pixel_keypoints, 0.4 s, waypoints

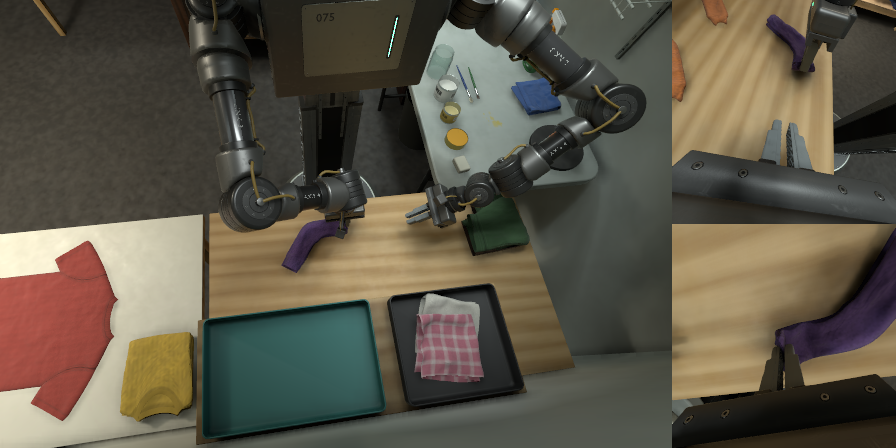R 27 -5 1079, 4 37 93, -99 13 -1, 5. L 219 -17 1031, -72 34 60, -12 -92 37, 9. Base. Camera 1831, 5 -38 -92

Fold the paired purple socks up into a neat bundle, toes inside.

R489472487504493484499495487 L611467500572481502574499499 B500500500
